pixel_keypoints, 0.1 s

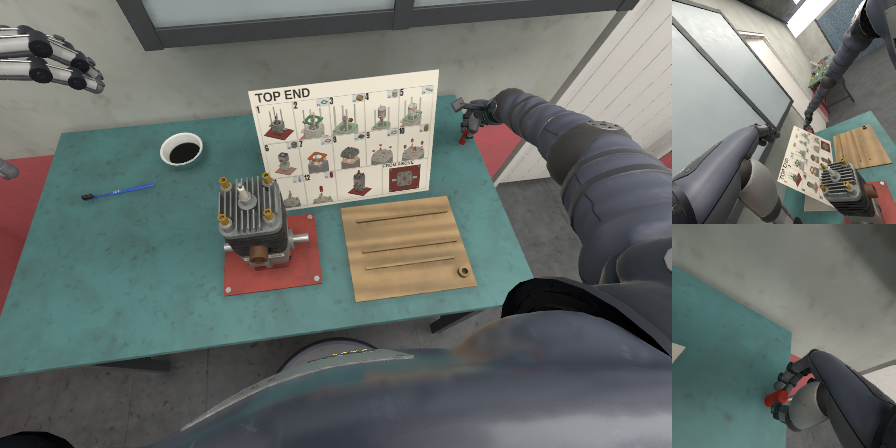R 377 -264 916, 0 45 89, 12 -89 45, 15, tips 15 29 125, 24 58 126, 6 59 126, -10 41 66, -21 40 59. L -294 -99 330, 36 21 91, -78 60 17, 96, tips 15 23 117, 21 -116 117, 4 -117 119, -12 -118 115, -28 -114 94. Base. Head -16 63. Camera 731, 0 -45 -89

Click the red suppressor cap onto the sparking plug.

R646312500629366504629358496t502519494i499491497m499494496r500500498l500500498 L088233500t501500500m500500500l499500500 B500500500 E500500
